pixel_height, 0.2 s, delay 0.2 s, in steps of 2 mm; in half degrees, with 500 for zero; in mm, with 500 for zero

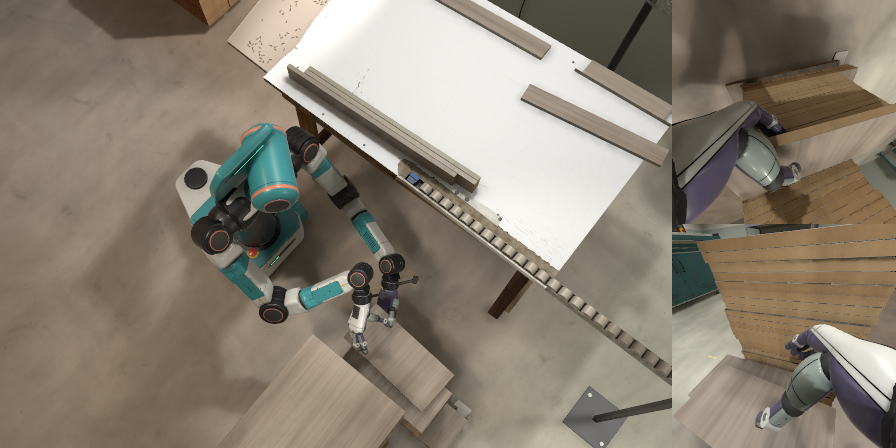R -5 1925 380, 51 76 -41, -63 0 -78, 93, tips 15 -10 122, 21 103 119, 4 105 123, -13 106 119, -28 102 98. L 49 2096 454, -12 -4 -99, 1 -100 4, 40, tips 15 -20 122, 21 -75 123, 4 -75 123, -12 -75 120, -27 -77 107. Camera 2439, -6 92 37, 100 7 0

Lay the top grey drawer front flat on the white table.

R374337257t500500500i500500500m500500500r500499500l500500500 L397333171498510500492t500493499i500504499m500503499r500502500l500503501
